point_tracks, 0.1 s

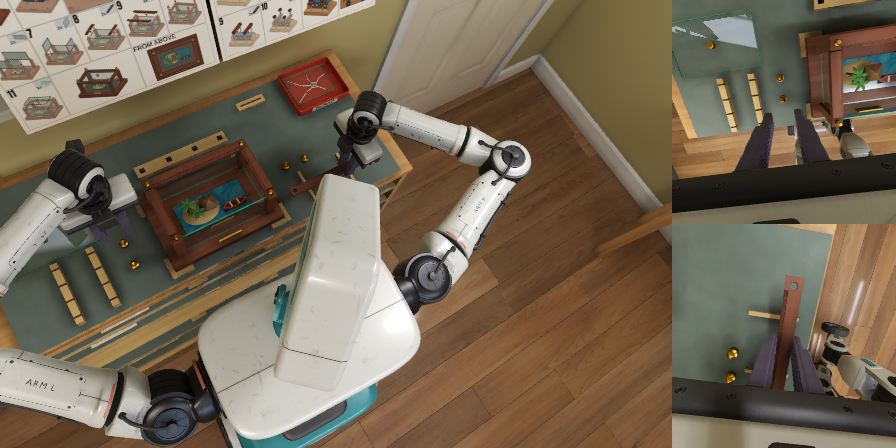R 26 -146 1301, -17 35 92, 52 83 -22, 21. L -439 14 1021, -17 35 92, 84 -44 32, 32. Base. Camera 1237, 17 -35 -92
0: (354.9, 141.8, 1.190)
1: (340.9, 158.8, 1.305)
2: (349.5, 171.8, 1.296)
10: (98.7, 207.4, 0.911)
11: (126.8, 224.3, 1.030)
12: (101.3, 236.1, 1.013)
base: (0.000, 0.000, 0.000)

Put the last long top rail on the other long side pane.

0: (358.2, 131.2, 1.143)
1: (345.8, 153.3, 1.256)
2: (350.2, 159.9, 1.252)
10: (98.6, 207.3, 0.911)
11: (126.7, 224.2, 1.030)
12: (101.2, 236.0, 1.013)
